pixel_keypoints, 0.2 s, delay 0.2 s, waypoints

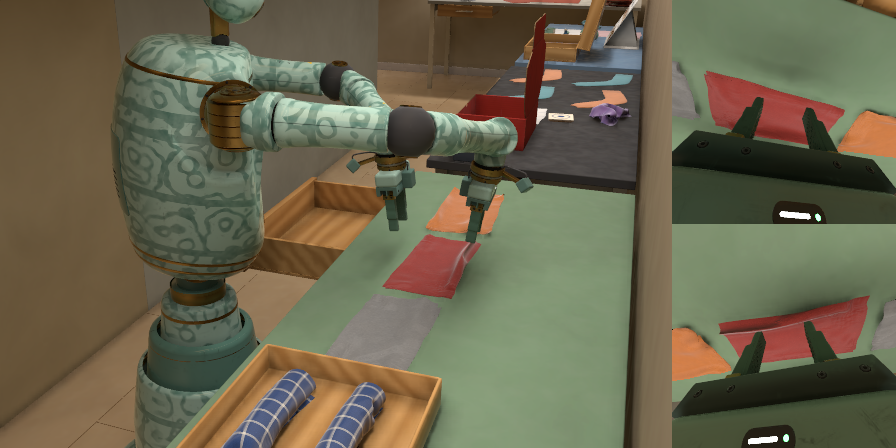R 294 15 1619, -12 90 41, -33 36 -88, 55. L 136 -9 1665, 13 93 33, 35 -35 87, 56. Base. Camera 1512, 0 -93 -38

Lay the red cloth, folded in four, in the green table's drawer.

R640447505633515504627535504 L561435501571503501562522502
